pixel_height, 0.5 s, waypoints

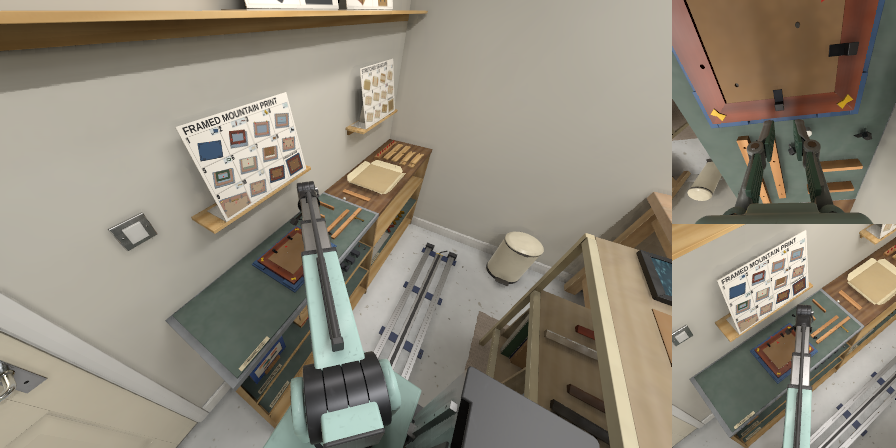R -112 768 817, 3 100 6, -79 -1 61, 24. Base. Head -56 42. Camera 840, 0 67 74, 100 0 0

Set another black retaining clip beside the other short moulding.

R327227059484532514500 B500500500
